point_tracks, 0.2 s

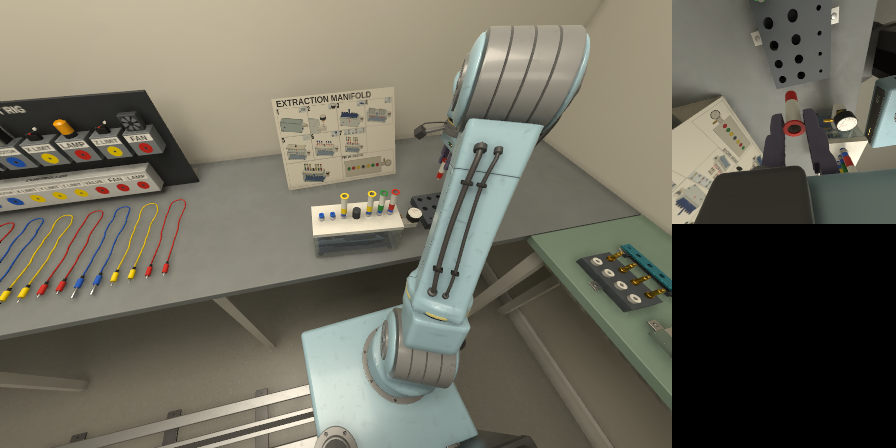R 307 -182 666, 0 61 79, 19 78 -60, 20. Base. Head -15 52. Camera 608, 0 -62 -79
0: (460.6, 118.4, 0.571)
1: (439.6, 155.0, 0.678)
2: (446.1, 163.4, 0.654)
base: (0.000, 0.000, 0.000)
head: (-0.262, 0.906)

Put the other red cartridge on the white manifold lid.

0: (447.2, 115.7, 0.546)
1: (429.3, 156.5, 0.646)
2: (432.4, 160.9, 0.634)
